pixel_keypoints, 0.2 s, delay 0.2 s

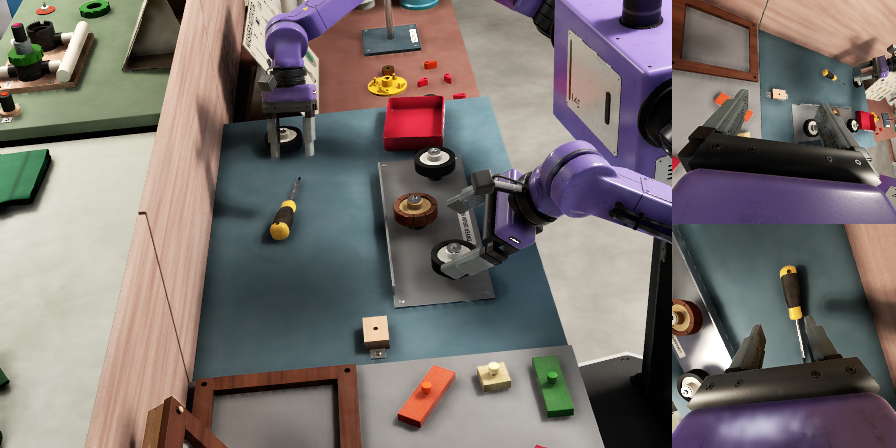R -82 -139 1957, 5 98 17, -97 1 23, 56. L 164 17 1405, -63 34 70, 13 -84 53, 94. Base. Camera 1123, -10 -81 -57

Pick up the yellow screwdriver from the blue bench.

R444341502468432511430433509 L685470500622465500616571500 B500500500
